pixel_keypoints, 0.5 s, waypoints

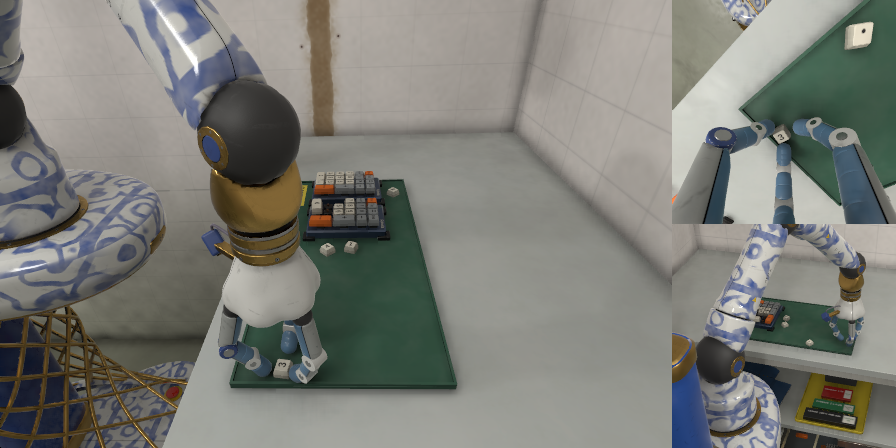R -58 145 424, 2 84 54, 94 -20 27, 26, tips 0 -21 147, 18 10 147, -18 10 147. Base. Camera 372, -3 -84 -54

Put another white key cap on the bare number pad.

R434570500432704505459692495t500508500i492495500m508496500
